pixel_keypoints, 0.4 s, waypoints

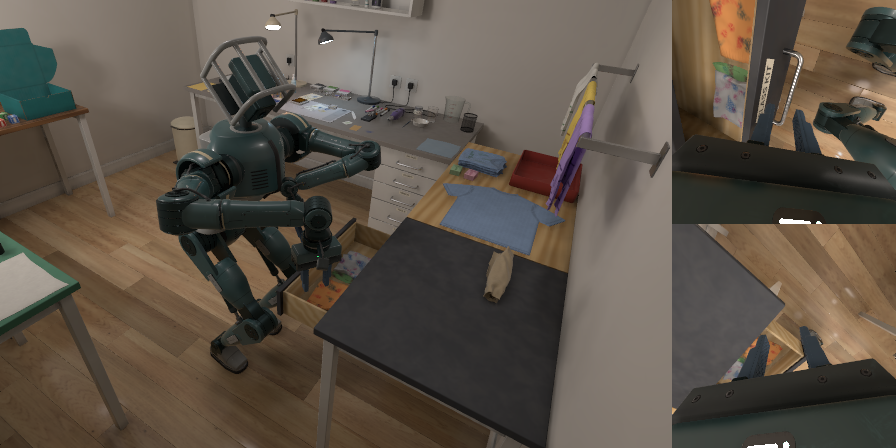R -51 148 973, -5 82 57, -91 19 -36, 44. L -103 58 1405, 29 89 36, -83 4 56, 27. Base. Camera 1592, 6 -82 -57

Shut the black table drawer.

R480530500 L461499522468542520477541519 B500500500
